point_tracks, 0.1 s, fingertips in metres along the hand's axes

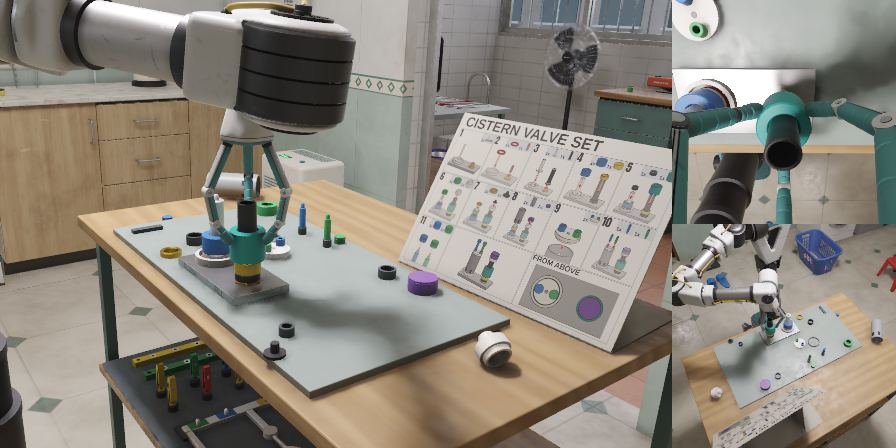R -135 15 1015, -3 95 31, 11 31 -94, 49, tips 0 -30 199, 27 16 199, -27 16 199. Base. Camera 1240, 3 -95 -31
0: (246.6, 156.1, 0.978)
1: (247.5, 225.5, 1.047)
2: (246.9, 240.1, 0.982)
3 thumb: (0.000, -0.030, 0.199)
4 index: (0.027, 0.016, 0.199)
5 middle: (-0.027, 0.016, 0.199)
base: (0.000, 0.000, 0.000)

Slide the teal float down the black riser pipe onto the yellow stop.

0: (246.2, 154.1, 0.977)
1: (247.2, 223.6, 1.048)
2: (246.5, 238.4, 0.981)
4 index: (0.028, 0.017, 0.199)
5 middle: (-0.028, 0.017, 0.199)
